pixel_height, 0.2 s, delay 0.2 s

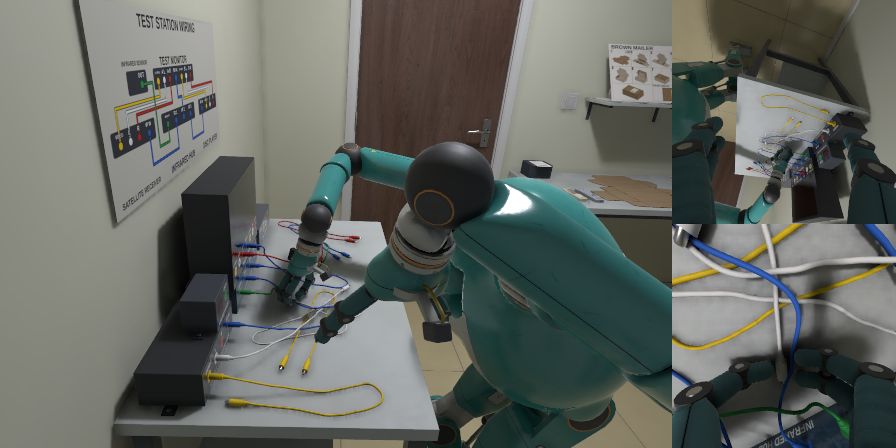R -87 603 928, -24 97 0, -53 -13 -84, 20, tips 0 -19 130, 12 18 130, -12 18 130. L 70 315 433, -12 90 41, -97 -1 -26, 126, tips 0 75 145, 12 -74 147, -12 -74 147. Base. Camera 613, 1 38 92, 100 -4 0

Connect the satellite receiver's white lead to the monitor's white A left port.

R292303000500500500501t500500501i500501500m500500500 L382325298 B500500500
